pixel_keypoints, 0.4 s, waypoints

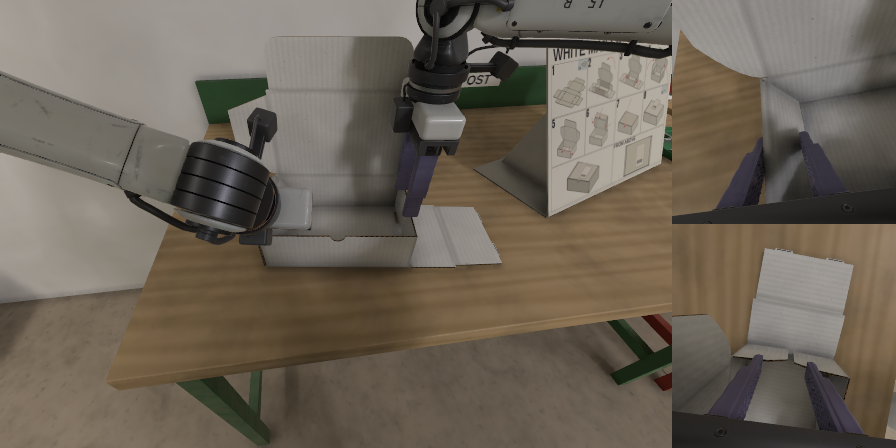R 119 -47 471, -1 69 72, 3 72 -69, 57. L -100 -8 482, -4 8 100, 100 5 3, 42. Base. Head 0 45. Camera 383, 0 -71 -71

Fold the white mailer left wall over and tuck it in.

R584371535564444528573491521 L428491538456503530425500527 B500500500 E499500
